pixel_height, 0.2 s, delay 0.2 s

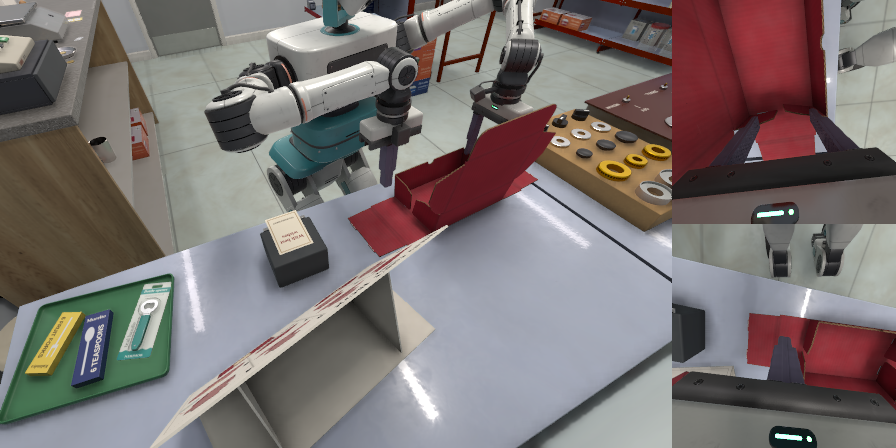R 105 493 606, 1 100 0, 88 0 48, 0. L 379 518 718, 0 100 0, -47 0 88, 92. Base. Camera 603, -2 73 69, 100 3 0

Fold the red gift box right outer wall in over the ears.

R361209082500500501500 L479162069500499501501
